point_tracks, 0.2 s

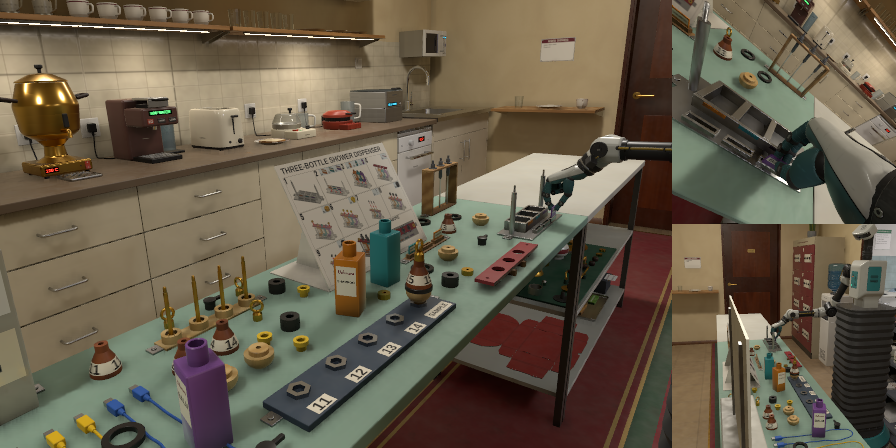R 661 -54 1499, -6 93 36, -77 -27 57, 0, tips 14 40 123, 23 54 125, 6 54 125, -10 43 56, -22 42 51. Base. Camera 459, -3 -96 -29
0: (562.4, 166.6, 1.456)
1: (556.7, 206.0, 1.494)
2: (549.9, 204.3, 1.505)
3: (0.014, 0.040, 0.123)
4: (0.023, 0.054, 0.125)
5: (0.006, 0.054, 0.125)
6: (-0.010, 0.043, 0.056)
7: (-0.022, 0.042, 0.051)
base: (0.000, 0.000, 0.000)

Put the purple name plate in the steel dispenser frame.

0: (561.1, 167.7, 1.457)
1: (556.5, 207.1, 1.494)
2: (549.7, 205.6, 1.505)
3: (0.017, 0.053, 0.119)
4: (0.022, 0.046, 0.122)
5: (0.005, 0.048, 0.122)
6: (-0.010, 0.043, 0.055)
